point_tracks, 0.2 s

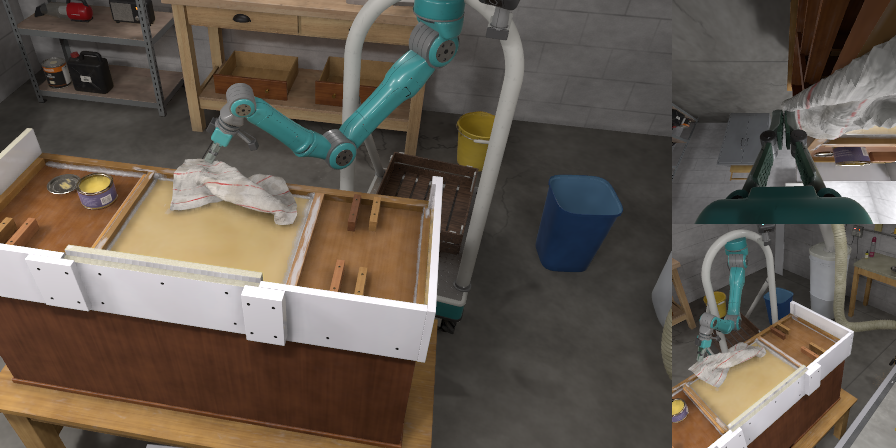R -377 -201 1726, -50 60 63, -13 67 -73, 2. Camera 2016, 2 -75 -66
0: (224.7, 128.2, 1.650)
1: (210.7, 154.0, 1.734)
2: (208.7, 158.2, 1.718)

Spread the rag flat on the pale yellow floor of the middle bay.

0: (224.7, 128.2, 1.650)
1: (211.7, 152.1, 1.741)
2: (207.7, 160.2, 1.711)
